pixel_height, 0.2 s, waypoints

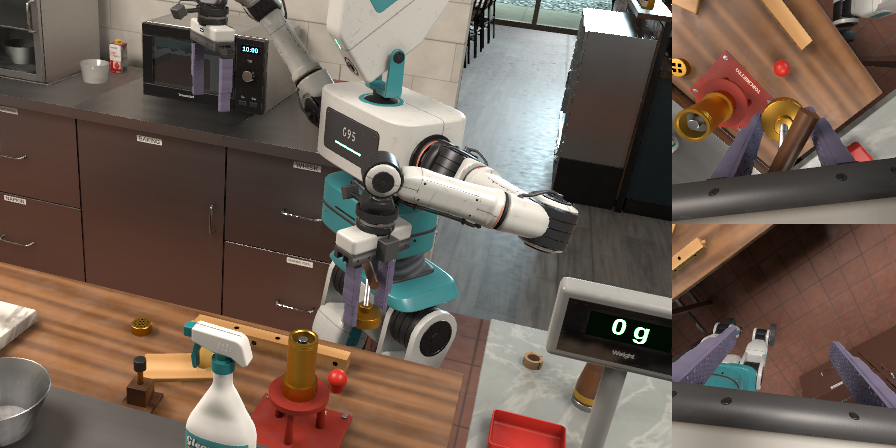R -242 481 1656, 0 100 0, -55 0 83, 128. L 112 679 1108, 1 100 2, 77 -2 63, 58. Camera 885, 4 42 91, 100 -9 0

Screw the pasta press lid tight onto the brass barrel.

R210097404500500500500 L305320226498416500490
